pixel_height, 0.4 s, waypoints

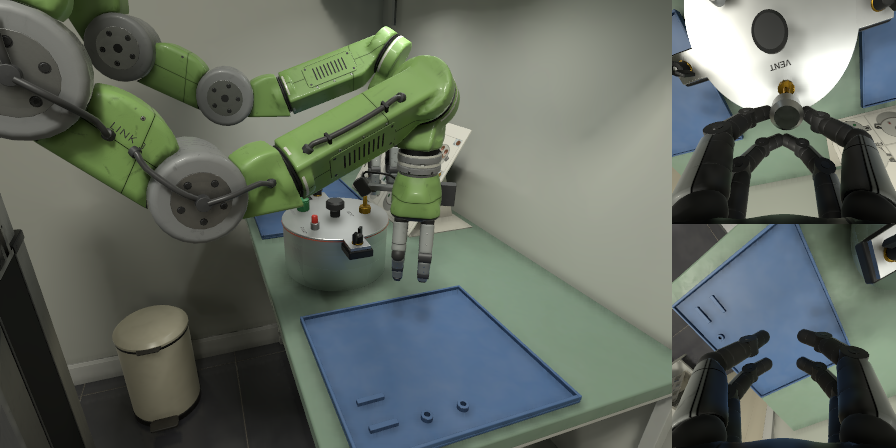R 113 316 551, 0 100 0, 21 0 98, 30, tips 19 -23 146, 18 23 146, -18 23 146, -18 -22 146. L 95 276 831, 0 100 0, -1 0 100, 28, tips 19 24 146, 18 -20 146, -18 -6 145, -18 3 146. Base. Camera 465, 0 41 91, 100 1 0

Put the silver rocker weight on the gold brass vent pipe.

R410264149500500500500t500500500i500500500m500500500r500500500 L374183187500500500485t500469486i500542474m500539470r500460467 B500500500
